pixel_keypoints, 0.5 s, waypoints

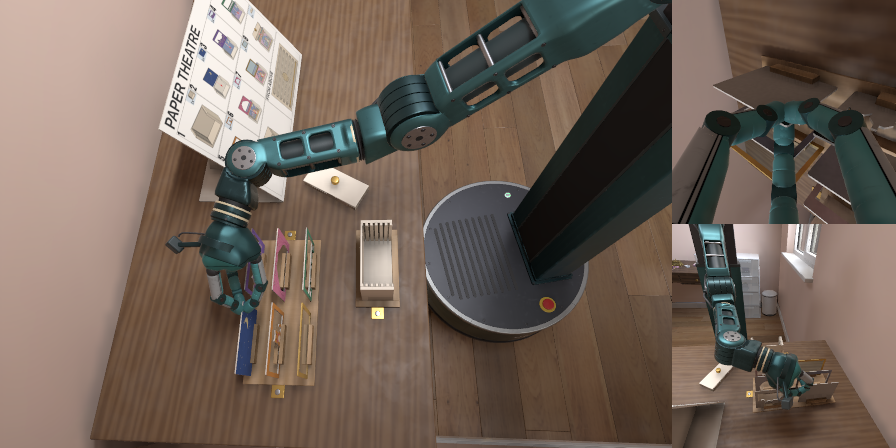R -164 139 714, 6 89 45, 57 -40 72, 0, tips 0 -6 152, 6 3 151, -8 5 153. Base. Camera 788, -10 -40 -91

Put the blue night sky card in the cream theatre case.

R369489352373608347396585380t500522485i475485478m530482476 B500500500
